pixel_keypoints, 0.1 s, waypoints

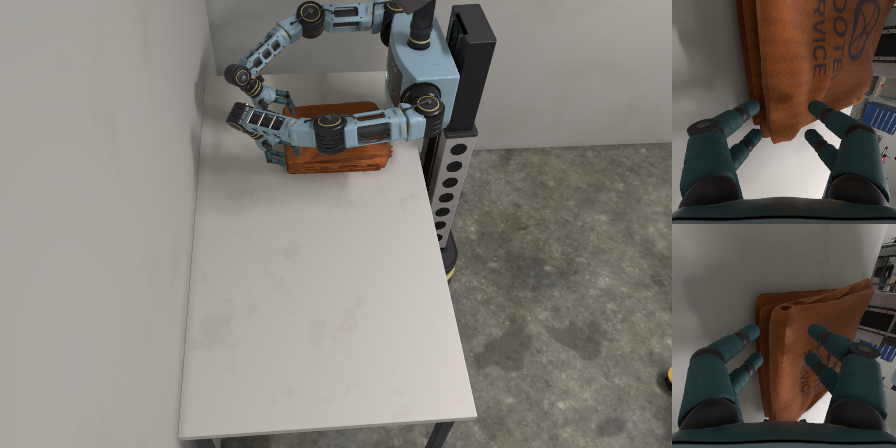R -176 -377 2073, 61 41 68, 78 -45 -42, 49, tips 19 -33 131, 19 33 131, -19 32 131, -19 -33 131. L -151 -227 1959, 61 41 68, 79 -45 -43, 50, tips 18 33 131, 19 -33 131, -19 -33 131, -19 33 131. Base. Camera 1492, 3 -61 -79

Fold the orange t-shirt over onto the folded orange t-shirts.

R421300495436340497454321495t500500500i500501500m500500500r500499500 L425361494460381495440399496t500501500i500500500m500500500r500501500 B499500500
